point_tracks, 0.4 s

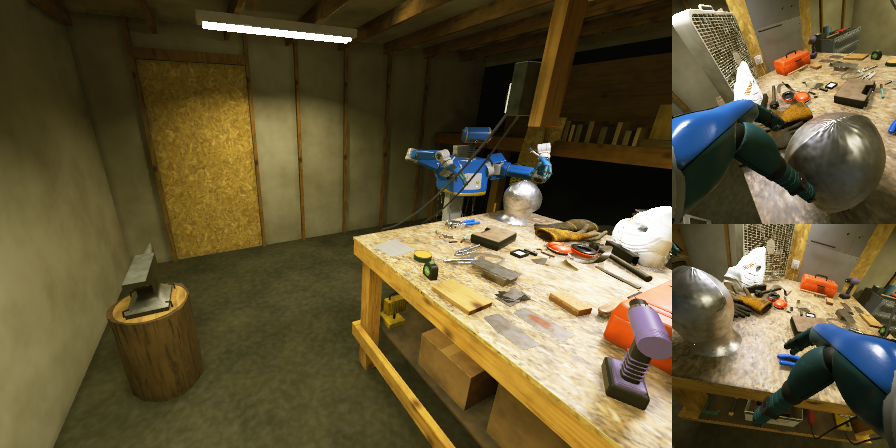R 843 -282 1963, 45 80 39, 15 36 -92, 96, tips 15 -12 123, 21 106 124, 4 106 125. L 1294 -304 1877, -45 87 22, -14 -31 94, 96, tips 15 12 123, 21 -106 124, 4 -106 125. Base. Camera 1553, 0 -94 -35
0: (454.8, 165.5, 1.917)
1: (455.5, 179.3, 2.017)
2: (465.0, 183.1, 1.910)
3: (0.015, -0.012, 0.123)
4: (0.021, 0.106, 0.124)
5: (0.004, 0.106, 0.125)
10: (547.4, 158.7, 1.850)
11: (529.2, 174.4, 1.931)
12: (543.4, 177.2, 1.822)
13: (0.015, 0.012, 0.123)
14: (0.021, -0.106, 0.124)
15: (0.004, -0.106, 0.125)
base: (0.000, 0.000, 0.000)

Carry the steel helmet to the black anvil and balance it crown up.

0: (462.6, 175.2, 1.888)
1: (467.5, 185.3, 1.984)
2: (477.9, 189.5, 1.877)
10: (555.0, 168.3, 1.866)
11: (533.3, 180.5, 1.934)
12: (547.9, 183.4, 1.825)
base: (0.000, 0.000, 0.001)
